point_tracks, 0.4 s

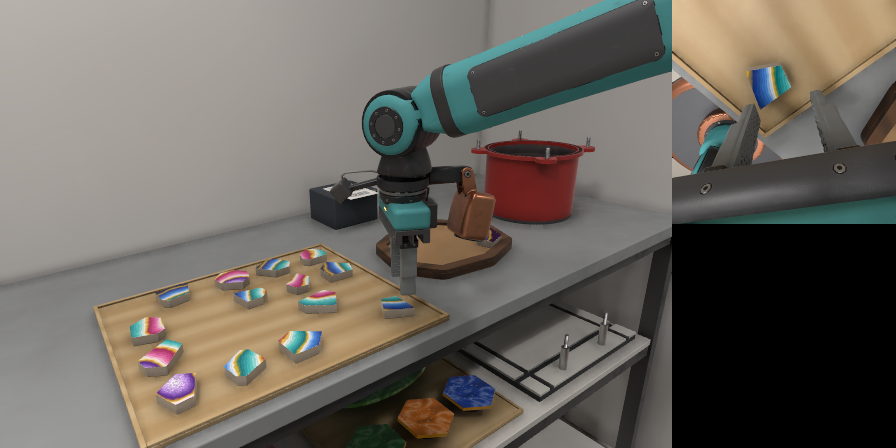R 97 77 684, 5 94 34, -10 -33 94, 49. Camera 359, -4 -94 -33
0: (401.7, 196.8, 0.643)
1: (407.6, 286.8, 0.651)
2: (396.4, 265.9, 0.716)

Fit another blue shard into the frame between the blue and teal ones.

0: (397.9, 206.7, 0.638)
1: (404.2, 297.5, 0.645)
2: (392.3, 275.9, 0.710)
